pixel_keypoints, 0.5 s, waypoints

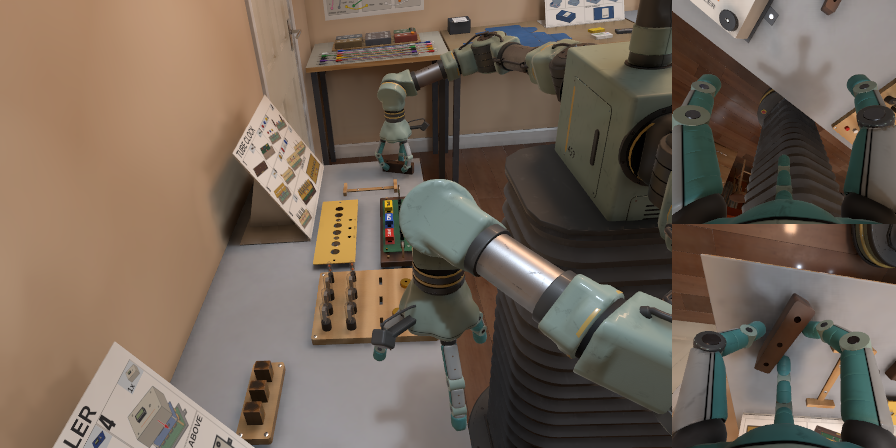R 191 -186 1550, 11 83 54, -43 53 -73, 48, tips 0 -32 147, 28 16 146, -28 16 146. L 137 189 660, 11 83 54, -91 -13 39, 142, tips 0 82 147, 71 -41 147, -71 -41 147. Base. Camera 732, -11 -83 -54

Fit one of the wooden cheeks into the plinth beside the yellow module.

R558356500562405496557415504t500509498i491495498m509495498 L601609499544690500664733500 B500500500
